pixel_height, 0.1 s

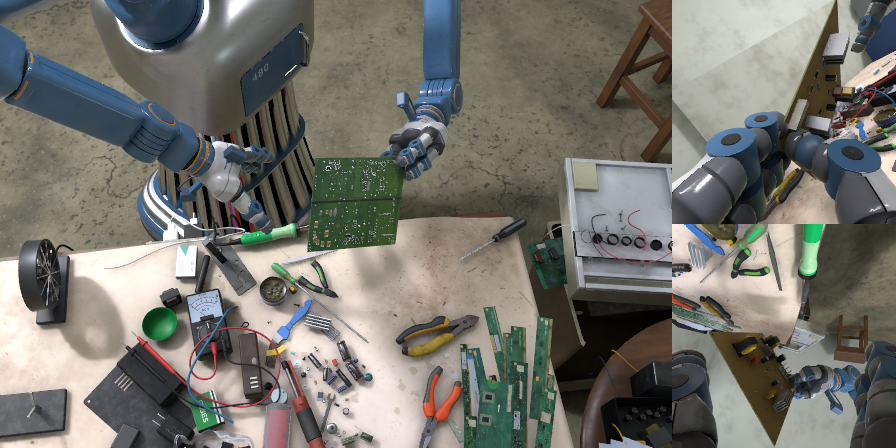R -109 1017 596, 70 71 -3, -13 18 98, 115, tips 0 -72 116, 15 70 117, -15 70 117. L 139 1034 661, -40 -26 -88, -81 56 20, 0, tips 0 12 113, 16 -7 119, -16 -5 118. Camera 1196, 2 89 46, 100 -2 0

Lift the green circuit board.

L404161170508505516500t500487491i499516489m500513491
